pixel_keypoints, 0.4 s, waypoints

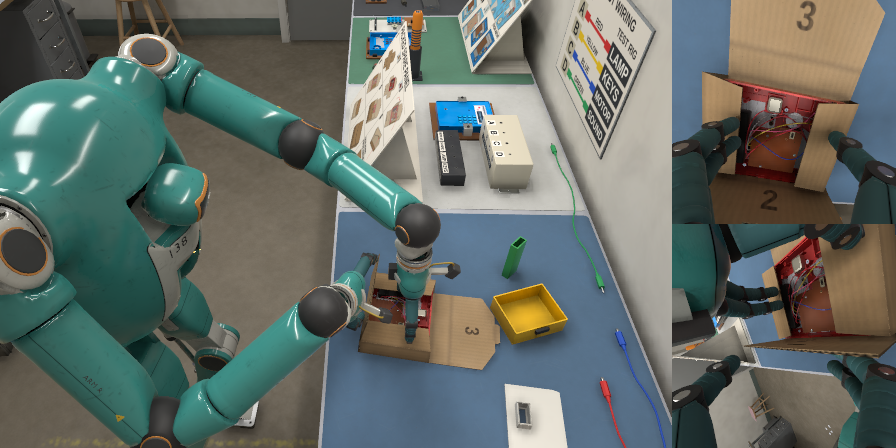R 51 120 976, 30 -3 95, -29 95 13, 96, tips 0 -57 146, 12 55 147, -12 56 146. L 139 165 999, 3 69 72, -4 72 -69, 97, tips 0 58 146, 12 -56 147, -12 -56 147. Base. Camera 881, -3 -70 -72

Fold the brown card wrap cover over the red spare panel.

R511609519538548516519636518t500500500i500501500m500501499 L575569501572664503569592499t500499500i500500500m500500500
